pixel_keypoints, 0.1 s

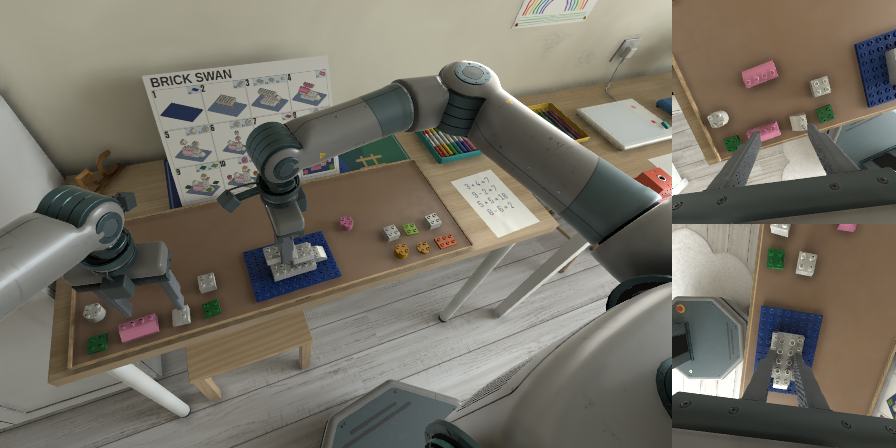R -107 51 727, -7 60 80, -38 -75 54, 30. L -332 147 642, -8 59 80, 98 -11 18, 78. Camera 713, 8 -60 -80

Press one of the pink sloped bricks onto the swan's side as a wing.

R439487510445551514440528505 L269598502326628509268655492
